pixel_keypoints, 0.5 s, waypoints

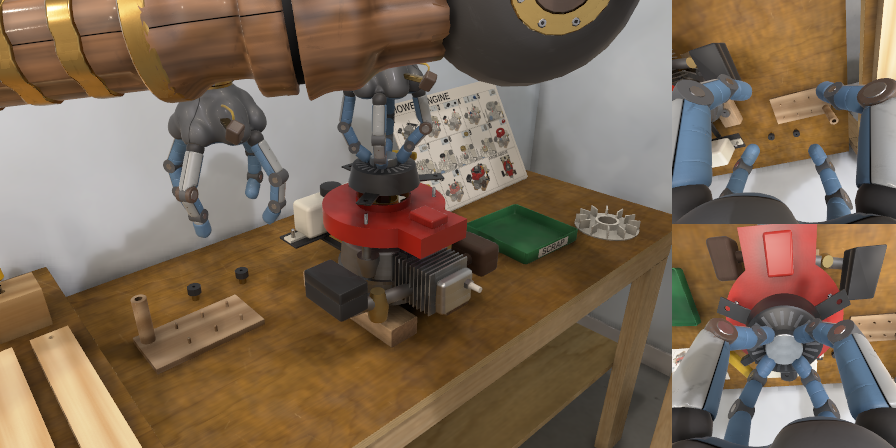R 84 -124 987, 4 89 45, -98 -5 19, 41, tips 0 -30 177, 31 0 178, 0 31 178, -30 0 178. L -159 -27 836, 4 89 45, -37 43 -82, 113, tips 0 67 179, 67 0 179, 0 -66 179, -67 0 179. Base. Camera 1373, -4 -89 -45

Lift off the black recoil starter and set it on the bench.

R618260604627354602602355596t500522487i466500479m501466479r535500478 L383354500367500498416444502t500499500 B500500500
